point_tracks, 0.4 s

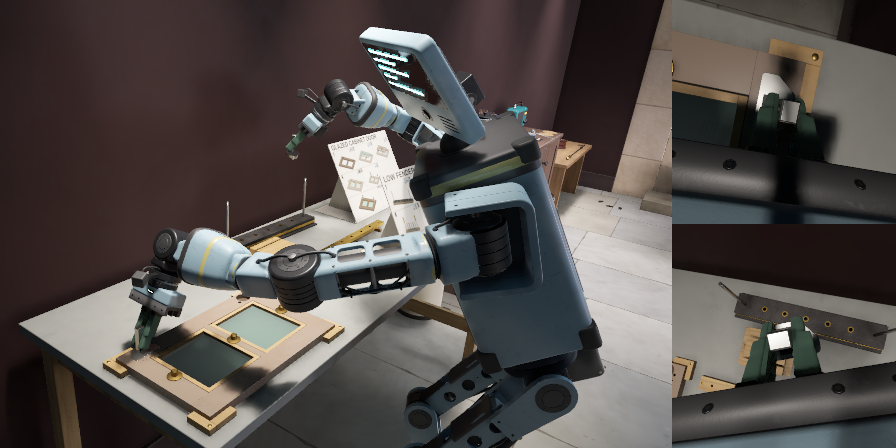R -132 -234 1607, -67 63 38, 18 -36 92, 15. L -405 243 1115, -34 94 -6, -83 -27 49, 12. Base. Camera 707, 8 -93 -37
0: (317.3, 116.4, 1.561)
1: (289.3, 146.1, 1.591)
2: (292.3, 143.5, 1.623)
10: (160.6, 285.4, 1.122)
11: (135.2, 337.2, 1.123)
12: (145.2, 343.0, 1.107)
base: (0.000, 0.000, 0.000)

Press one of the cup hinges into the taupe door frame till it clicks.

0: (316.9, 117.8, 1.556)
1: (289.5, 147.1, 1.593)
2: (291.3, 145.5, 1.611)
10: (160.7, 284.6, 1.121)
11: (137.2, 337.2, 1.121)
12: (143.4, 340.9, 1.111)
